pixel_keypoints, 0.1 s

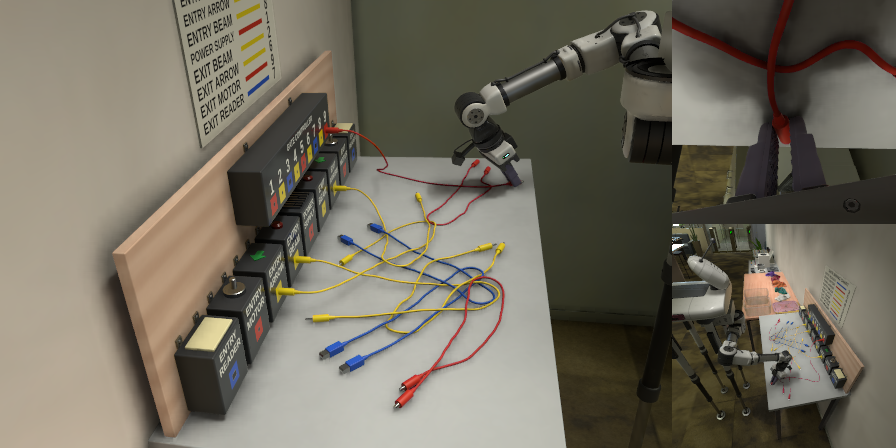R 429 -108 1478, 56 66 50, -25 -44 86, 12. Base. Camera 643, -8 -88 -47

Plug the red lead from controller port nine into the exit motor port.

R653376498676432502673428495 B500500500
